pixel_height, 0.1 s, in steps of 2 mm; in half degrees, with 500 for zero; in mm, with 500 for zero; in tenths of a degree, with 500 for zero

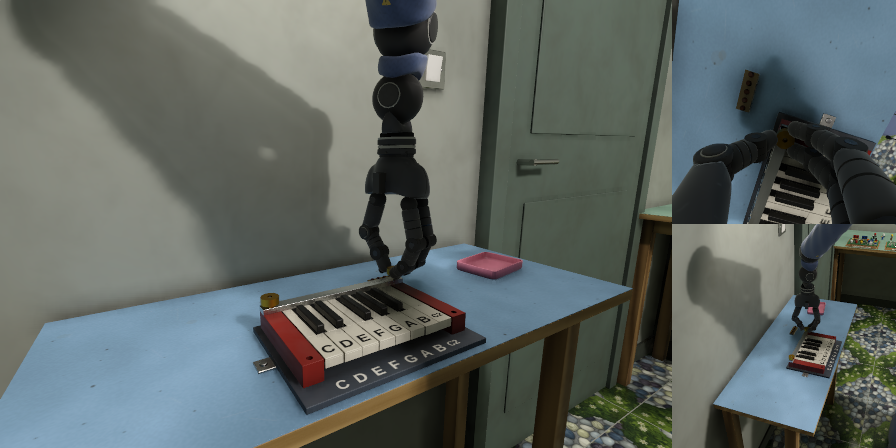R 95 180 554, 0 100 0, 69 0 -73, 12, tips 0 -20 177, 15 14 177, -15 15 177. Base. Camera 1047, 0 20 98, 100 1 0

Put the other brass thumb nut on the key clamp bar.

R394262434500548500489t500514494i500492497m500492497 B500500500
